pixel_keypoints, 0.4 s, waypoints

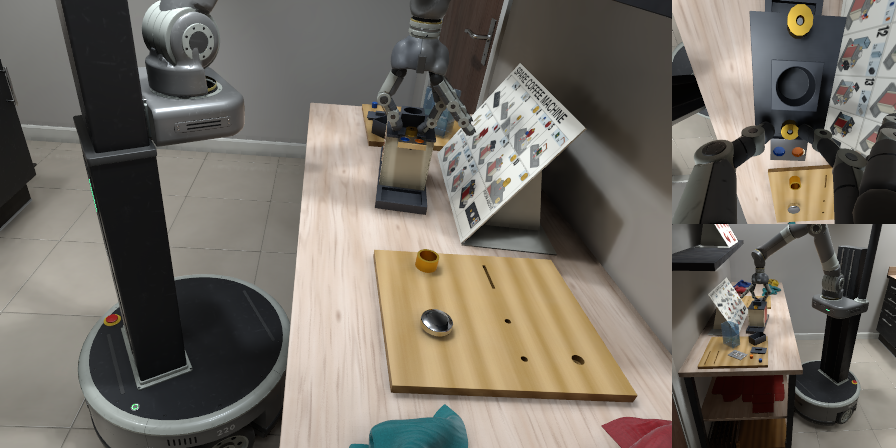R 155 -216 986, -7 83 55, 99 13 -6, 31, tips 0 -25 176, 30 124 157, 0 29 179, -30 123 159. Base. Camera 1329, 8 -83 -55

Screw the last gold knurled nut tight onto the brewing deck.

R592263503572346502591350503t500500500i500500500m500495499r500503497 B500500500
